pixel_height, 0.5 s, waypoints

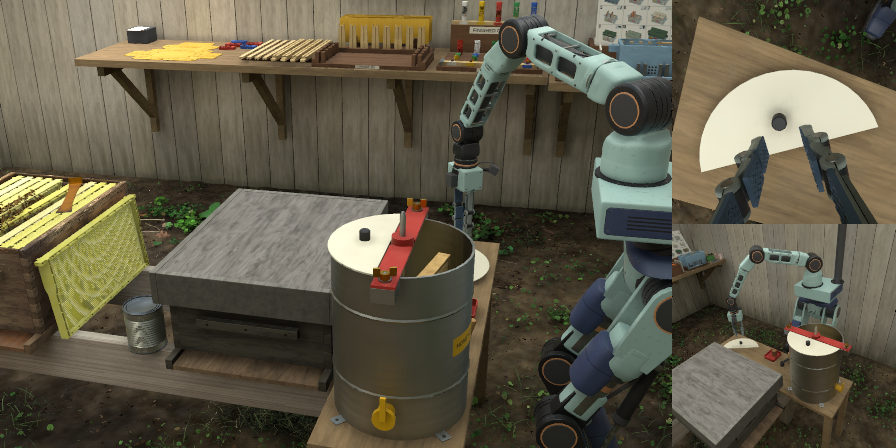R 341 886 1991, 0 100 -2, 34 -2 -94, 38. Base. Camera 1000, -1 40 92, 100 2 0

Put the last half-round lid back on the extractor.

R462228103501500500500 B500500500
